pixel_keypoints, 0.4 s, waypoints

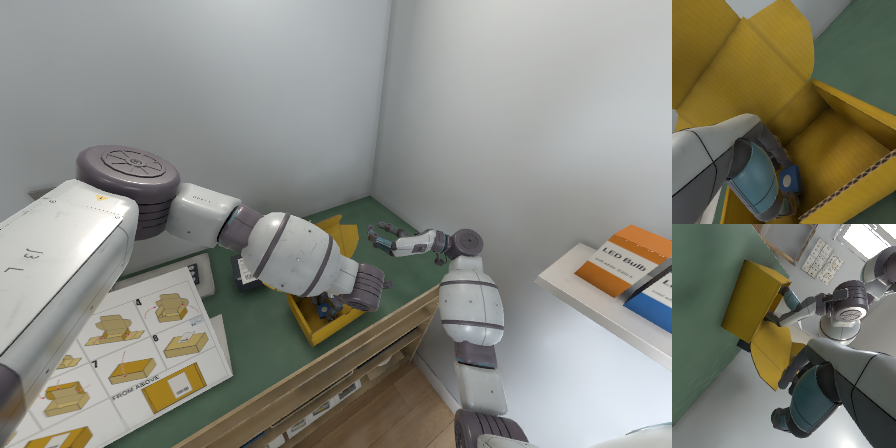R 136 17 732, -66 -48 58, -75 36 -56, 32, tips 21 31 153, 30 84 154, 6 84 154. L -38 249 688, -23 81 54, 55 56 -62, 40, tips 20 -20 153, 31 -76 157, 6 -84 154. Base. Camera 1530, 0 -78 -62

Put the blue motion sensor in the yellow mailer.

R571536500544503496536510504t500500500i500500500 L495579497490628504483611491t502489499i499511497m500500500 B500500500
